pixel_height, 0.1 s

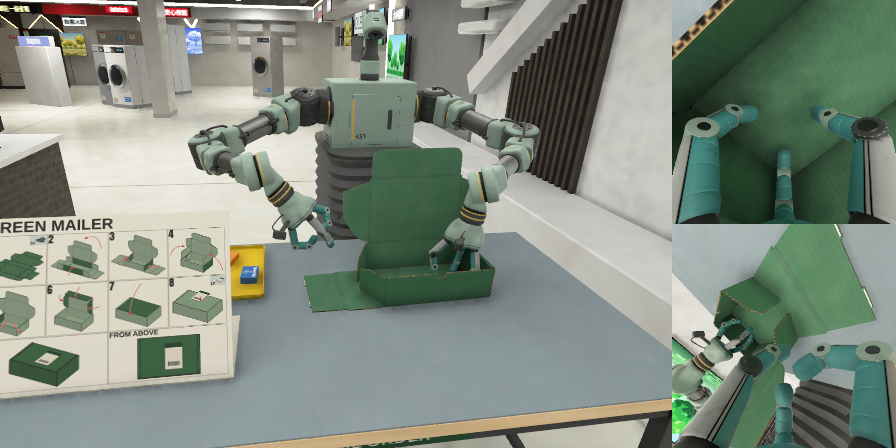R -10 436 921, 67 74 4, -41 32 85, 9, tips 0 0 147, 16 9 108, -16 10 108. L 299 530 946, -21 98 -1, -98 -21 -6, 68, tips 0 42 146, 36 -21 146, -37 -21 146. Base. Camera 553, 1 39 92, 100 -2 0

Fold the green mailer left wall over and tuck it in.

R328241118498498499501t500500500i500500500m500500500 L448278006500500500501t500500500i500499500m500500500 B500500500
